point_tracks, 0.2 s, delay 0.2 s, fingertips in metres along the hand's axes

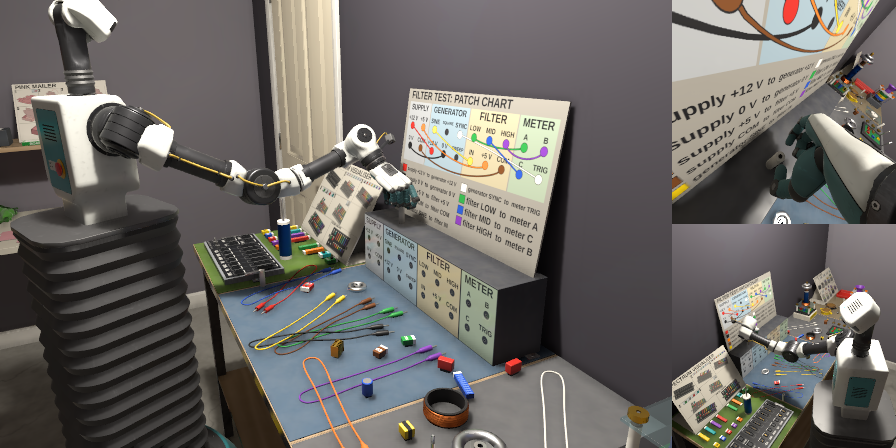R 182 -41 1409, 17 89 42, 69 20 -69, 19, tips 16 23 106, 17 71 107, 7 43 74, -10 40 63, -22 39 58. Base. Camera 637, -3 -95 -32
0: (395.6, 167.9, 1.358)
1: (395.3, 207.1, 1.422)
2: (406.2, 209.6, 1.395)
3 thumb: (0.016, 0.023, 0.106)
4 index: (0.017, 0.071, 0.107)
5 middle: (0.007, 0.043, 0.074)
6 ring: (-0.010, 0.040, 0.063)
7 little: (-0.022, 0.039, 0.058)
base: (0.000, 0.000, 0.000)

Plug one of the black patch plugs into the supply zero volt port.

0: (395.5, 165.8, 1.356)
1: (395.1, 205.2, 1.420)
2: (406.2, 207.7, 1.393)
3 thumb: (0.016, 0.023, 0.107)
6 ring: (-0.010, 0.040, 0.066)
7 little: (-0.021, 0.039, 0.059)
